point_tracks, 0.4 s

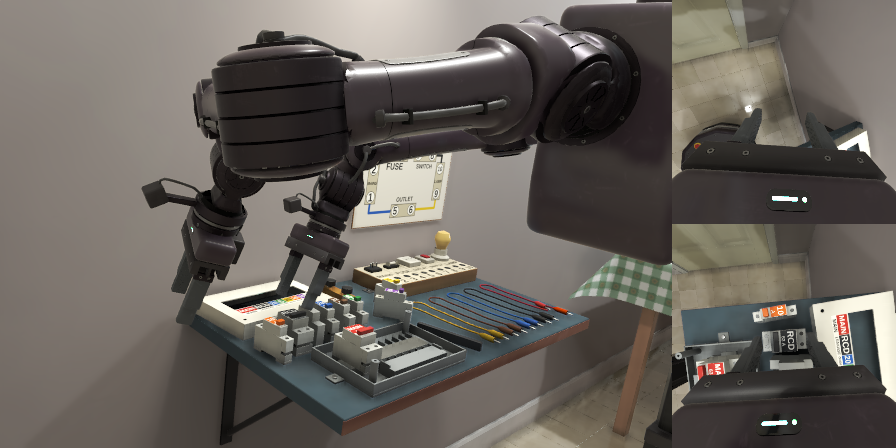R -72 127 1037, -39 92 -6, -67 -25 70, 63. L -209 103 800, -42 85 32, -32 -47 82, 63. Base. Camera 458, 12 -97 -22
0: (321.2, 232.7, 1.044)
1: (309.5, 302.6, 1.008)
2: (280.3, 287.1, 1.066)
10: (213.0, 223.9, 0.761)
11: (179.5, 281.6, 0.834)
12: (185.6, 316.4, 0.766)
base: (0.000, 0.000, 0.000)

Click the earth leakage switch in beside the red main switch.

0: (319.3, 246.3, 1.049)
1: (301.6, 313.0, 1.024)
2: (284.2, 303.3, 1.059)
